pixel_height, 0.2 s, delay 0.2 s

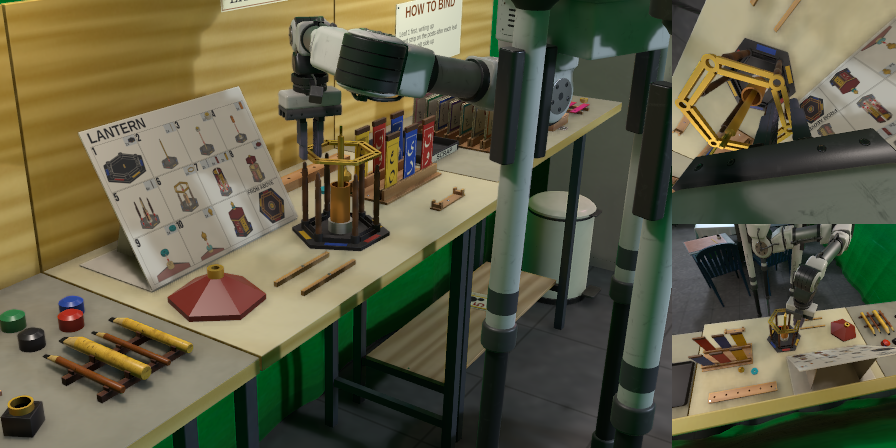R -49 498 1582, 0 100 0, -92 0 -38, 18. Base. Camera 677, 0 38 93, 100 0 0

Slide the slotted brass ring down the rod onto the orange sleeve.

R310154174500500500482
